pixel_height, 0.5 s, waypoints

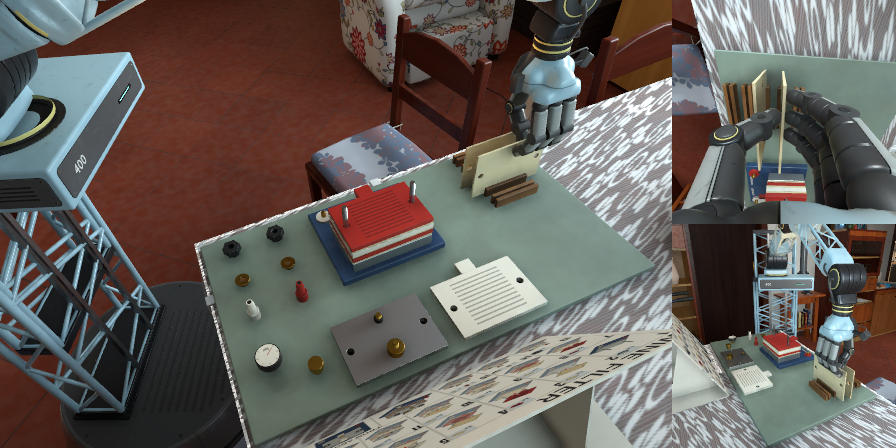R 323 578 740, 0 100 -1, 39 -1 -92, 2, tips 0 -15 176, 30 10 179, 0 10 179, -30 10 178. Base. Camera 709, -7 73 68, 100 9 0

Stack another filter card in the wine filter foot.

R537089237491500494498t500519491i500491496m500491496r500491495 B500500500
